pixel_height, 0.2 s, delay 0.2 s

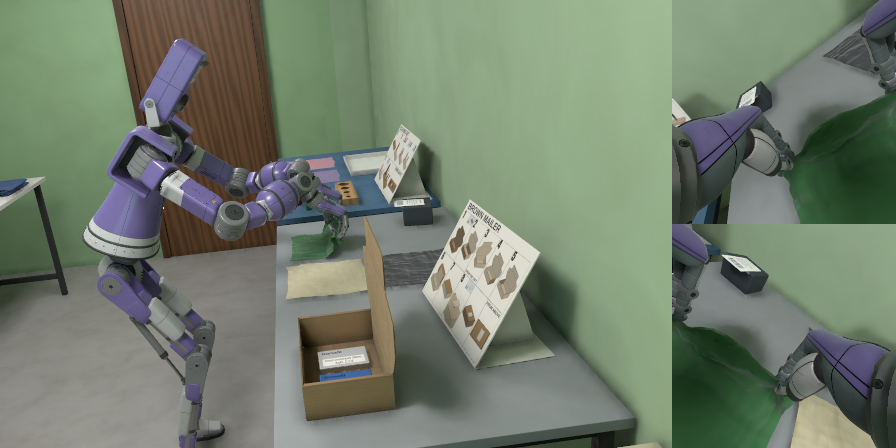R -57 702 1939, 4 100 1, 100 -4 8, 0, tips 15 37 125, 21 50 126, 4 49 125, -12 47 122. L -70 704 2119, 4 100 0, -100 4 -9, 0, tips 15 -38 125, 22 -50 126, 3 -46 125, -13 -47 121. Base. Camera 779, -3 33 95, 100 9 0

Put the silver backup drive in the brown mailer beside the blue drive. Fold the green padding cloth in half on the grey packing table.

R329231087501500493500t504533484i498479490m501491495r500500500 L326215086501500494500t504466483i496521490m502507496r500500500 B500500500
